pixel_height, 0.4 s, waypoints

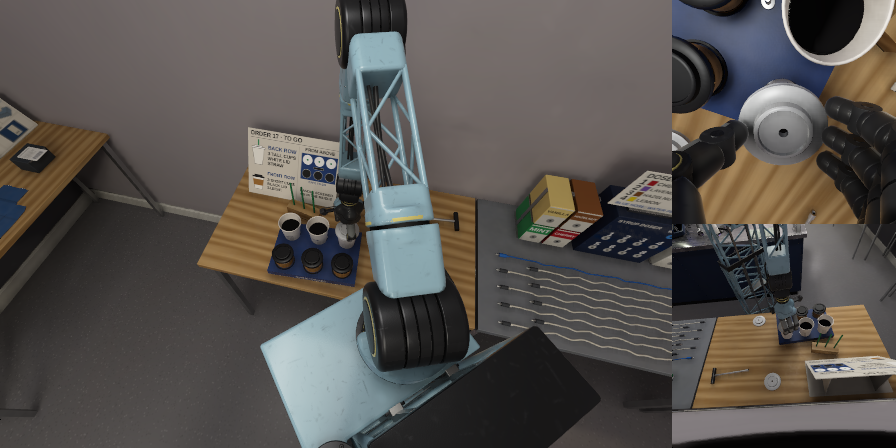R 44 1022 636, -1 100 4, -17 -4 99, 71, tips 0 -47 176, 30 46 178, 0 47 178, -30 46 178. Base. Camera 1176, 0 84 54, 100 0 0

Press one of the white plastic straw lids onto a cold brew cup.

R347221191500500500505t500496501i500499500m500499501r500499500 B500500500
